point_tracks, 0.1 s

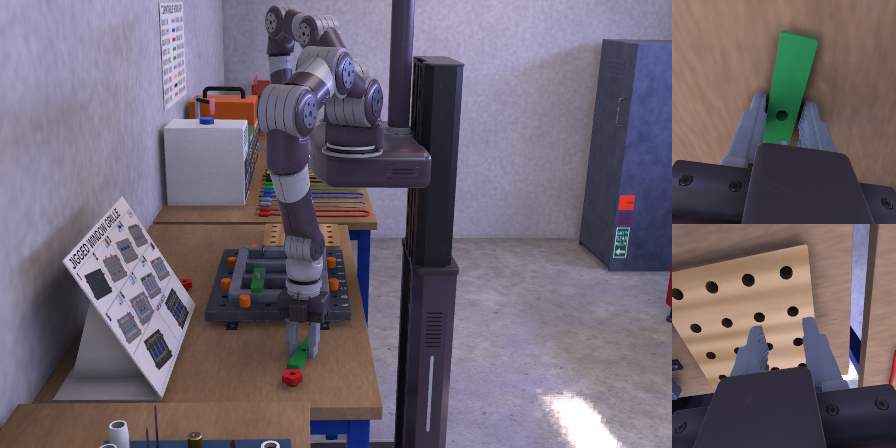R -154 -91 2227, -2 96 29, -4 -29 96, 35. L -67 252 1496, -3 96 29, -96 -11 25, 33. Base. Camera 692, 2 -96 -29
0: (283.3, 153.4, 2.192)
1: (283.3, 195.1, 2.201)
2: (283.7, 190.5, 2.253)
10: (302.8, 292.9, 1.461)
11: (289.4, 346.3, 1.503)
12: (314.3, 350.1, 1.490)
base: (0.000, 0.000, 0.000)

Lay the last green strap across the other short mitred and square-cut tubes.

0: (283.3, 153.3, 2.192)
1: (283.3, 195.1, 2.200)
2: (283.7, 190.5, 2.253)
10: (302.6, 292.7, 1.461)
11: (296.8, 347.3, 1.499)
12: (306.3, 348.8, 1.494)
